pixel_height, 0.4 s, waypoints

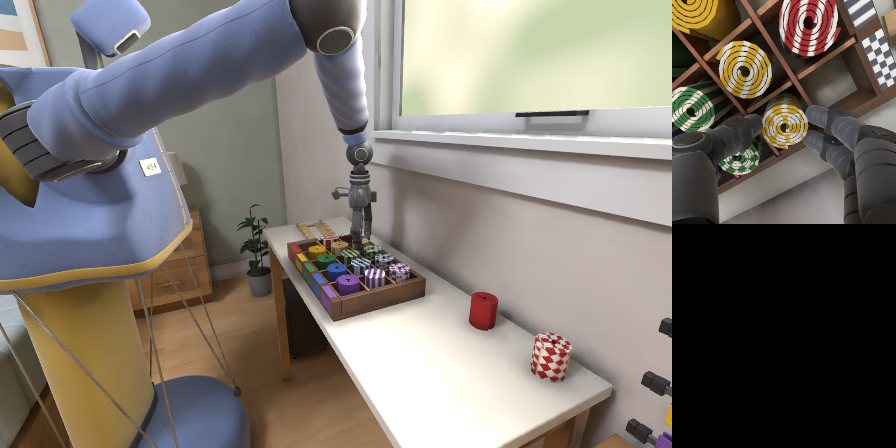R 64 358 933, 0 100 0, 26 0 97, 45, tips 0 -34 176, 15 33 178, -15 33 178. Base. Camera 434, -1 31 95, 100 3 0

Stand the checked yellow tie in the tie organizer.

R359238075500500500504t500497500i500502500m500502500 B500500500
